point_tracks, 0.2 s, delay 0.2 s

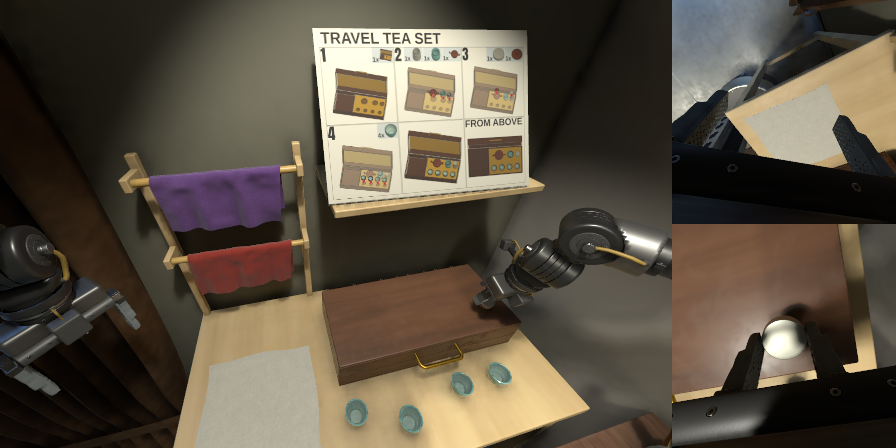R 391 192 647, -8 57 82, 97 -13 19, 44. L -406 214 421, 0 82 58, 45 -52 73, 110. Base. Head -14 35. Camera 680, 0 -81 -58
0: (517.5, 279.3, 0.549)
1: (475.4, 299.4, 0.641)
2: (496.6, 294.8, 0.653)
10: (46.7, 305.6, 0.352)
11: (134.2, 319.3, 0.468)
12: (44.0, 388.5, 0.374)
base: (0.000, 0.000, 0.000)
head: (-0.249, 0.619)

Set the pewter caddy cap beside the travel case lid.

0: (553.1, 297.1, 0.520)
1: (509.0, 323.2, 0.601)
2: (530.1, 318.0, 0.612)
10: (46.8, 305.6, 0.352)
11: (134.1, 319.4, 0.469)
12: (43.9, 388.5, 0.374)
